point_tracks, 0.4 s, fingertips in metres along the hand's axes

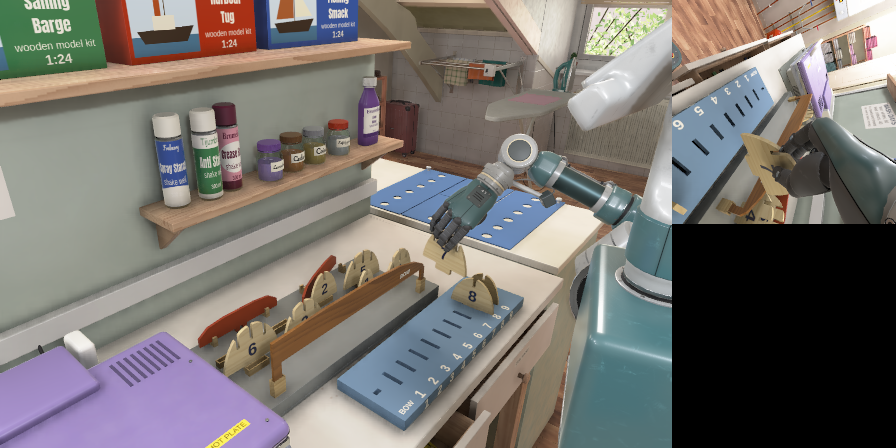R 236 40 1036, -37 67 65, -60 36 -71, 0, tips 16 40 124, 20 58 126, 4 54 125, -12 50 121, -28 60 110. Base. Camera 686, 0 -91 -42
0: (480.5, 201.8, 0.958)
1: (450.5, 240.2, 1.043)
2: (446.2, 243.9, 1.028)
3 thumb: (0.016, 0.040, 0.124)
4 index: (0.020, 0.058, 0.126)
5 middle: (0.004, 0.054, 0.125)
6 ring: (-0.012, 0.050, 0.121)
7 little: (-0.028, 0.060, 0.110)
base: (0.000, 0.000, 0.000)

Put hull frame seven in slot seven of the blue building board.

0: (503.6, 235.2, 1.005)
1: (469.9, 271.6, 1.080)
2: (468.0, 276.0, 1.064)
3 thumb: (0.017, 0.061, 0.115)
4 index: (0.020, 0.046, 0.121)
5 middle: (0.005, 0.047, 0.122)
6 ring: (-0.012, 0.047, 0.120)
